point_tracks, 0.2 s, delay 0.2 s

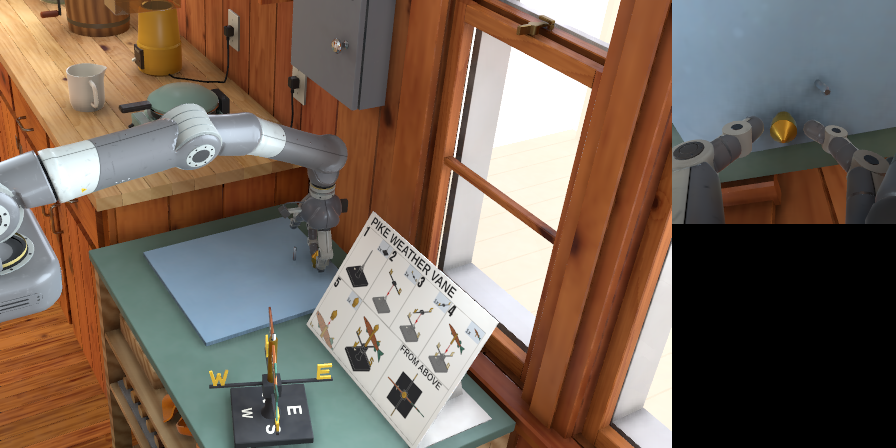R -45 76 2085, -7 84 53, -27 -53 80, 44, tips 0 -35 175, 30 125 156, 0 33 178, -30 124 157. Base. Camera 1979, 7 -84 -54
0: (319.4, 212.4, 2.021)
1: (319.8, 261.7, 2.060)
2: (313.1, 246.9, 2.111)
3: (0.000, -0.035, 0.175)
4: (0.030, 0.125, 0.156)
5: (0.000, 0.033, 0.178)
6: (-0.030, 0.124, 0.157)
base: (0.000, 0.000, 0.000)

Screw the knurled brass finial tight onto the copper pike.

0: (319.5, 212.4, 2.022)
1: (318.1, 257.9, 2.073)
2: (314.8, 250.6, 2.098)
3: (0.000, -0.027, 0.176)
4: (0.030, 0.124, 0.157)
5: (0.000, 0.023, 0.177)
